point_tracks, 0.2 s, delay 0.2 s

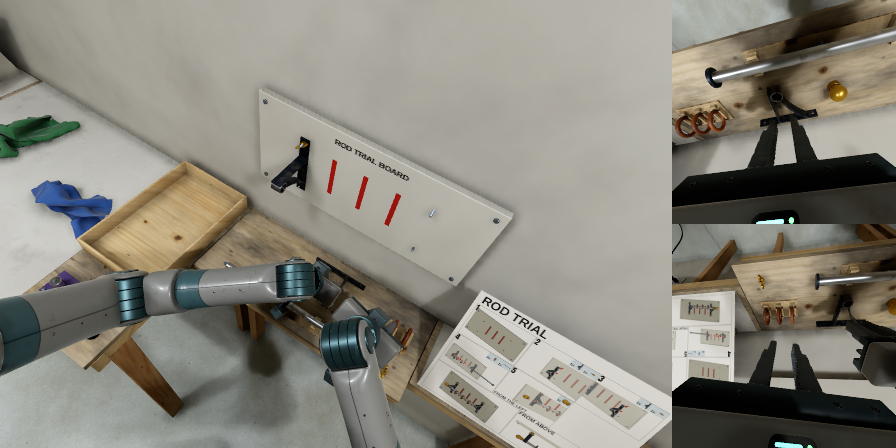R 104 211 827, 34 10 94, -69 -65 32, 28. L -21 148 967, 21 16 96, -80 -54 27, 25. Base. Camera 951, 14 -60 -79
0: (368.7, 328.2, 0.715)
1: (390.8, 327.5, 0.819)
2: (374.7, 311.6, 0.835)
10: (314.3, 280.5, 0.851)
11: (319.8, 276.1, 0.973)
12: (333.7, 286.2, 0.961)
base: (0.000, 0.000, 0.000)

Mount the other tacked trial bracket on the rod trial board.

0: (386.4, 336.1, 0.739)
1: (396.3, 345.6, 0.844)
2: (378.1, 332.9, 0.858)
10: (329.2, 286.8, 0.892)
11: (331.3, 280.7, 1.014)
12: (345.4, 289.4, 1.004)
